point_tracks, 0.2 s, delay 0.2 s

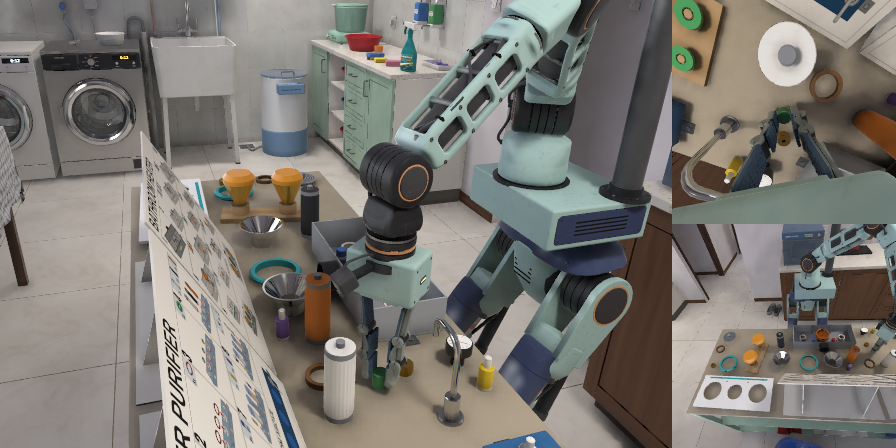R 63 197 792, -3 91 40, -86 -23 46, 21. Base. Camera 1361, 2 -91 -41
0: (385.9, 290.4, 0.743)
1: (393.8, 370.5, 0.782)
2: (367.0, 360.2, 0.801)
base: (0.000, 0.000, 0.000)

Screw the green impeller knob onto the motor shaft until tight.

0: (387.1, 236.9, 0.741)
1: (392.5, 316.9, 0.787)
2: (370.4, 313.0, 0.794)
